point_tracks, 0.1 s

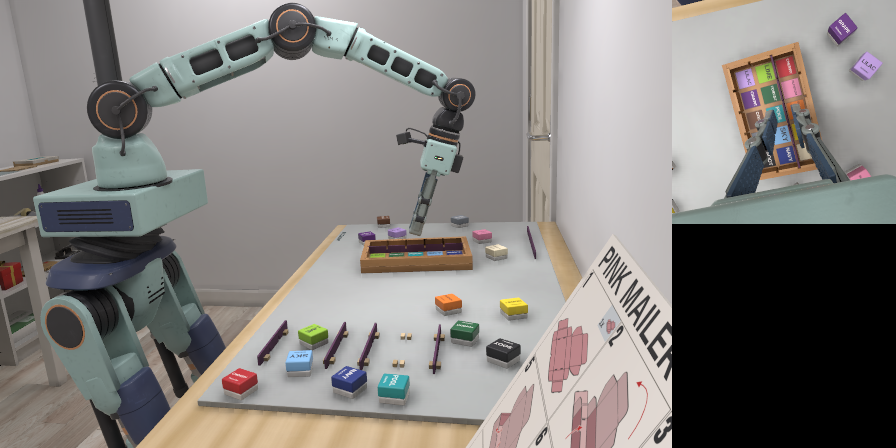R 176 -2 1241, -25 93 26, 13 -24 96, 26. Base. Camera 401, -8 -97 -24
0: (432.5, 169.0, 1.210)
1: (416.5, 224.8, 1.219)
2: (416.3, 219.7, 1.263)
base: (0.000, 0.000, 0.000)

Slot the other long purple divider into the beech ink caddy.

0: (432.3, 169.2, 1.210)
1: (416.3, 225.0, 1.219)
2: (416.1, 219.9, 1.263)
base: (0.000, 0.003, 0.000)
